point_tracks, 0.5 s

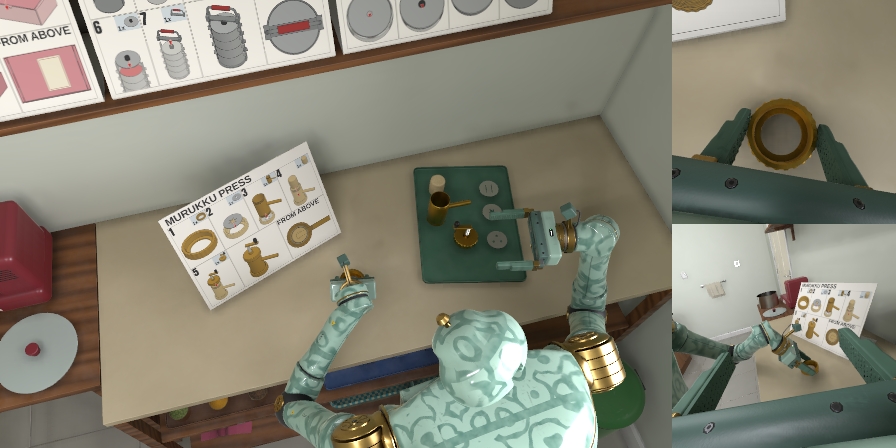R 352 35 1276, -99 5 9, 0 -88 48, 110. L 43 148 1556, 1 -14 99, 100 -6 -2, 68. Base. Camera 1467, -3 -50 -86
0: (554.3, 236.6, 1.265)
1: (501.5, 266.5, 1.245)
2: (493.6, 213.1, 1.308)
10: (352.2, 290.7, 1.437)
11: (367.9, 278.0, 1.555)
12: (334.6, 280.0, 1.557)
base: (0.000, 0.000, 0.000)

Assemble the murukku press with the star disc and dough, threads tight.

0: (554.4, 236.7, 1.265)
1: (501.6, 266.6, 1.245)
2: (493.7, 213.2, 1.307)
10: (368.3, 284.3, 1.458)
11: (383.3, 273.3, 1.574)
12: (354.9, 272.2, 1.579)
